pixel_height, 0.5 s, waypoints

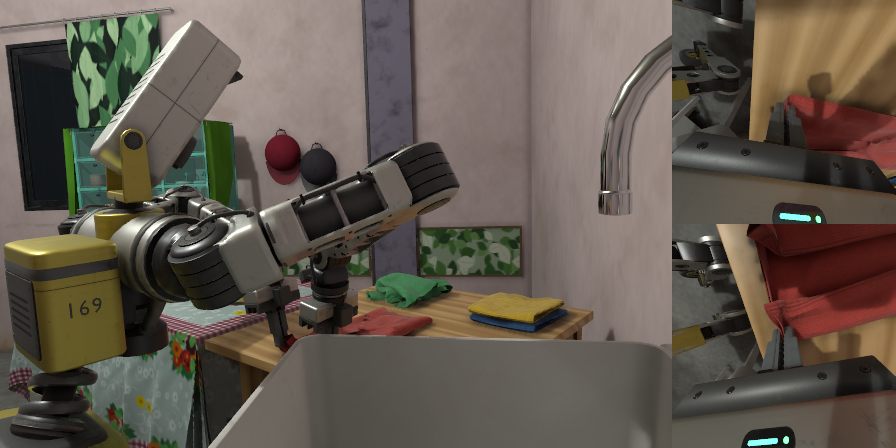R -32 371 996, -7 98 16, 68 -7 73, 3. L -130 370 1090, 15 99 -5, 68 -7 73, 4. Base. Camera 400, -1 12 99, 100 5 0

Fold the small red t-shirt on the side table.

R331327078505500495497 L285314079504500495496 B500500500
